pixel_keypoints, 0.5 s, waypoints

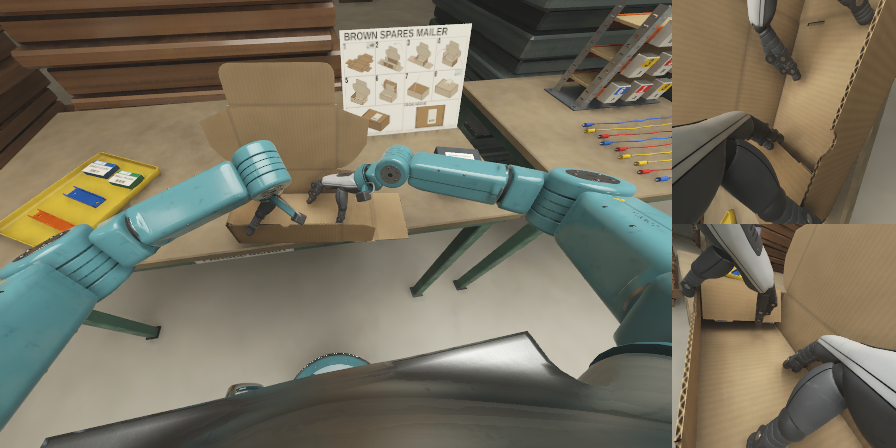R -29 -35 597, -33 72 61, -72 -61 33, 94, tips 17 -4 124, 21 102 125, 4 108 124. L -182 -21 538, -50 61 61, -13 64 -75, 96, tips 15 9 123, 21 -106 124, -1 -110 125. Base. Head -10 56. Camera 1311, 0 -56 -83

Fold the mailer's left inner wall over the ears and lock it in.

R504428518505502519477468514t491498499i500504498m499491502 L439435525414511518429472508t501497501i500500500m505516502 B500500500
